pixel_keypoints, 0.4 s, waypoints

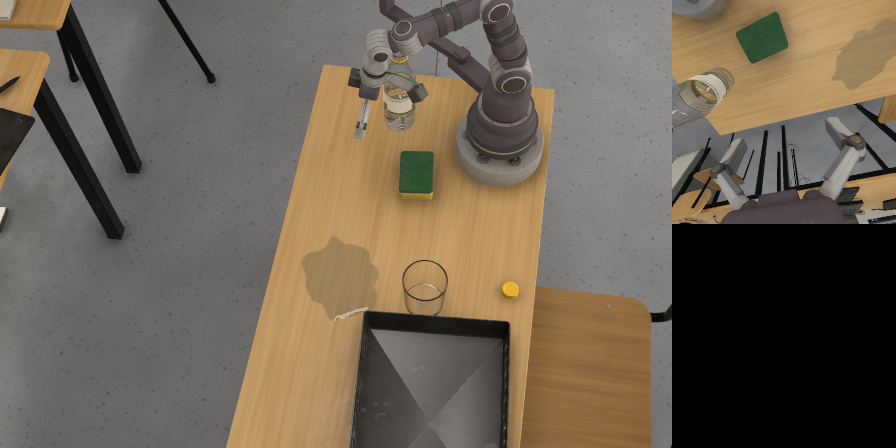R 50 -197 1646, -10 47 88, -19 86 -48, 92. Camera 1546, -6 -50 -86

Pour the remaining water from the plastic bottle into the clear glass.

R545310529547315527504368539
